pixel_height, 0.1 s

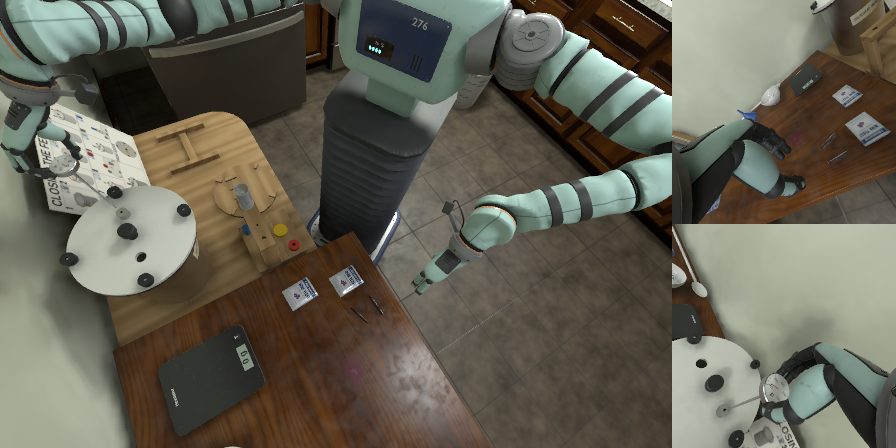R -439 454 319, 0 100 2, -62 1 -78, 35, tips 13 14 104, 18 62 105, 4 62 105. L 244 646 188, 0 100 0, 71 0 71, 32, tips 13 -17 104, 17 -61 105, 3 -62 105. Base. Camera 868, 7 90 44, 100 -7 0

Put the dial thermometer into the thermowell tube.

R065167401500500500485t502517497i499489497m500494498 L423277223500500500501t500500499i500500500m500500500 B500500500
